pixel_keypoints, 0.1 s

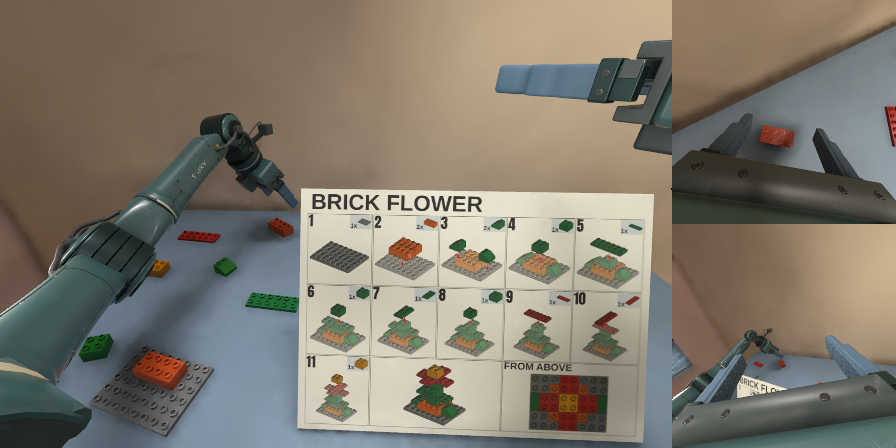R 197 -130 280, -49 -39 78, 87 -21 45, 110. L -135 -67 745, 38 51 78, 73 35 -58, 84. Base. Head 24 31. Camera 428, 0 -85 -52

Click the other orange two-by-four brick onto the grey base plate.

R891292496671282498752283498 L414408499457467499430447499 B498500501
